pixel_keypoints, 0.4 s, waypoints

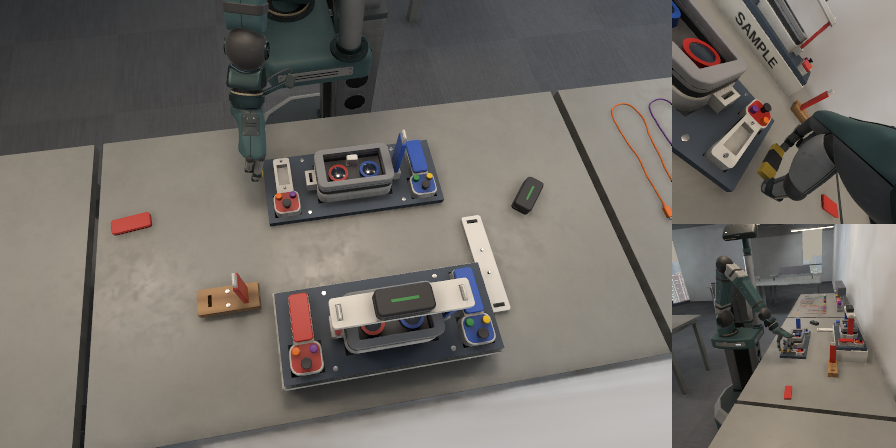R -175 -123 866, -21 42 88, 11 91 -40, 31, tips 15 13 124, 16 74 125, 7 44 64. Base. Camera 826, 3 -39 -92

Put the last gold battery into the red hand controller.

R445366512442407508444428515t500507499i500493499m500500500 B500500500
